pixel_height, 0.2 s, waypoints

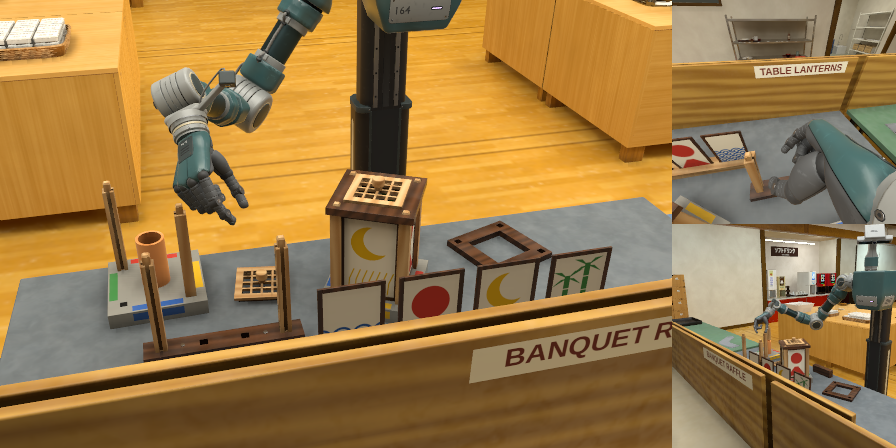R -164 554 973, 57 80 -17, -23 -4 -97, 25, tips 15 20 124, 15 75 126, 6 44 74, -10 40 66, -21 39 59. Base. Camera 800, 0 51 86, 100 0 0

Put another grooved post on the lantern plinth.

R244214242500481500500t500500500m500500500r500500500l500500500
